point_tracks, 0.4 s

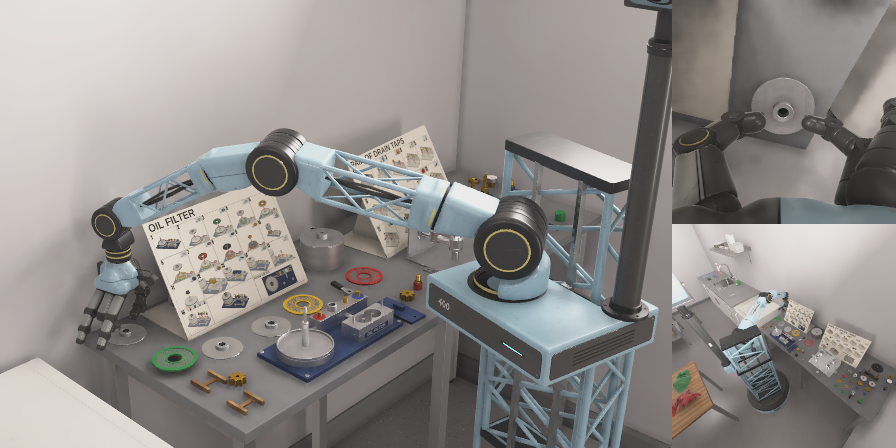R -512 241 2307, 0 91 41, -45 36 -81, 44, tips 0 -35 158, 30 124 157, 0 32 160, -30 124 157. Base. Camera 1209, 1 -91 -41
0: (120.1, 278.2, 2.258)
1: (132.8, 316.3, 2.333)
2: (116.1, 328.0, 2.281)
3: (0.000, -0.035, 0.158)
4: (0.030, 0.124, 0.157)
5: (0.000, 0.032, 0.160)
6: (-0.030, 0.124, 0.157)
base: (0.000, 0.000, 0.000)

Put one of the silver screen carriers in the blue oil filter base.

0: (120.5, 289.3, 2.272)
1: (132.9, 326.8, 2.346)
2: (116.4, 338.7, 2.295)
3: (0.000, -0.035, 0.159)
4: (0.030, 0.125, 0.156)
6: (-0.030, 0.125, 0.156)
